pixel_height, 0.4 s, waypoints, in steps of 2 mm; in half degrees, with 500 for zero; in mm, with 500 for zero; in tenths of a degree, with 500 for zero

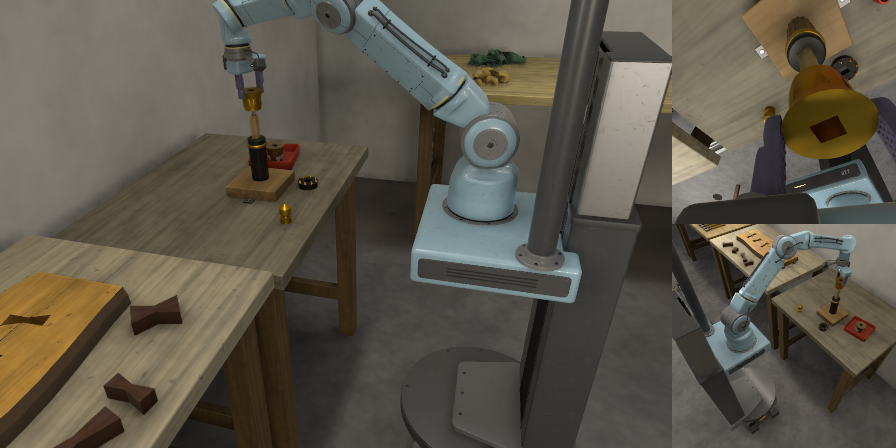R -249 358 1317, 1 100 -1, 59 1 81, 57. Base. Camera 1419, -1 49 87, 100 3 0

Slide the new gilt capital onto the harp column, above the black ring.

R243102518500500500491 B500500500
